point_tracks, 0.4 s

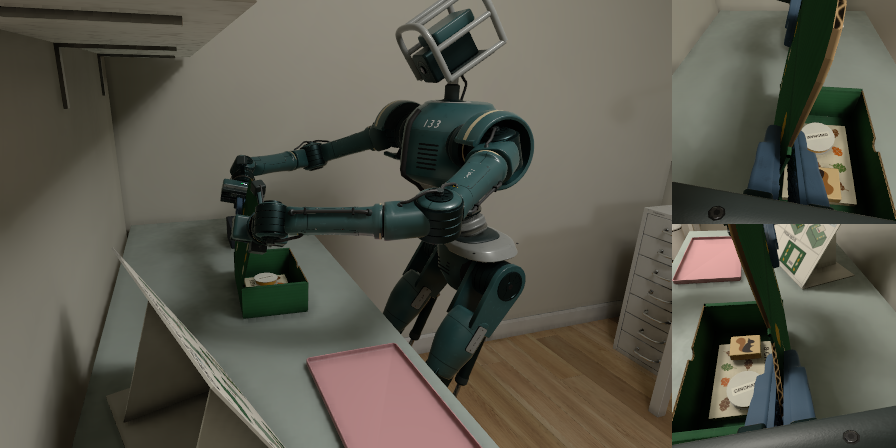R -243 -17 1209, 13 70 -71, -93 -15 -33, 3. L -190 32 1045, -35 18 92, 94 14 32, 8. Base. Camera 532, 2 -95 -30
0: (241.6, 186.6, 1.293)
1: (245.6, 217.0, 1.212)
2: (236.9, 215.6, 1.205)
10: (261.0, 228.3, 0.935)
11: (256.4, 238.3, 1.050)
12: (244.0, 236.7, 1.041)
base: (0.000, 0.000, 0.000)

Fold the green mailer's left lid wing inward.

0: (241.8, 186.8, 1.294)
1: (248.8, 217.6, 1.215)
2: (233.6, 215.1, 1.202)
10: (261.0, 228.1, 0.935)
11: (254.4, 237.8, 1.049)
12: (245.4, 236.6, 1.042)
